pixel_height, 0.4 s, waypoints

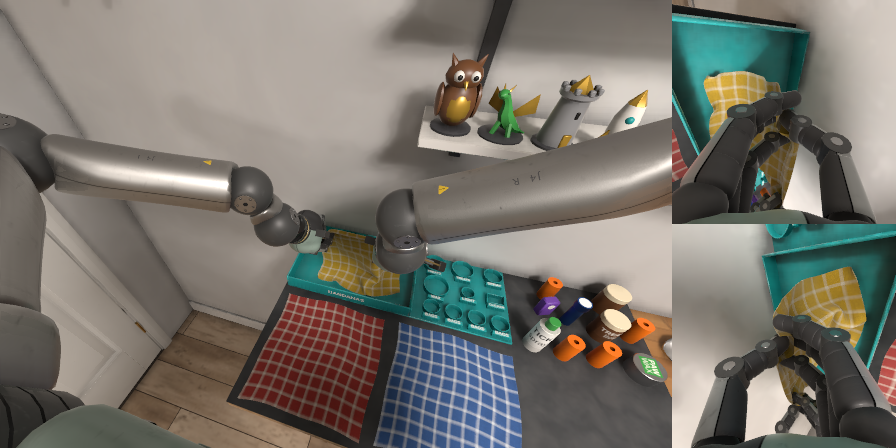R 126 496 438, 13 75 65, -30 66 -69, 0, tips 0 -4 142, 23 -1 143, 0 13 148, -23 -1 144. L -36 516 499, 28 75 60, 17 -66 73, 0, tips 0 4 144, 23 7 143, 0 -12 148, -23 7 143. Base. Camera 650, 0 69 72, 100 0 0

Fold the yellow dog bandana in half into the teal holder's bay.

R391245138500500500500t500509495i500500500m500488495r500500499 L324234117500500500500t500487493i500500500m500514495r500500499 B500500500
